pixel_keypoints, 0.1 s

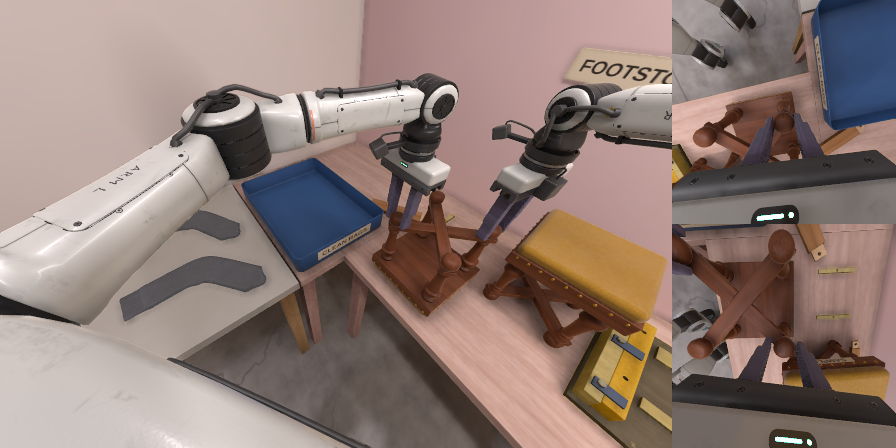R 355 13 510, 0 70 72, 91 -30 29, 46. L 149 -15 536, 0 70 72, -52 -61 59, 37. Base. Camera 1314, 0 -70 -72

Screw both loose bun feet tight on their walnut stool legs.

R685443500643515498665500502 L572426498552478504571502493 B500500500
